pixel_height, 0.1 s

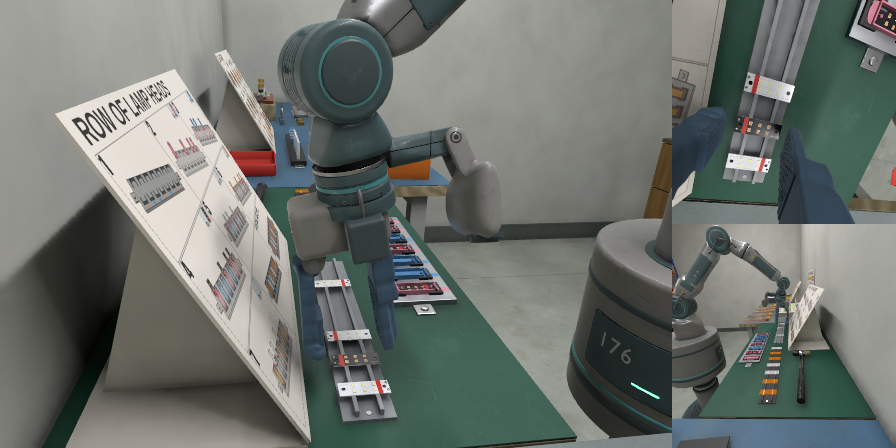R 48 267 413, 20 98 3, 97 -20 14, 54. Base. Camera 310, 1 35 94, 100 -2 0

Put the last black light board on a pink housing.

R377335038499500500500 B500500500
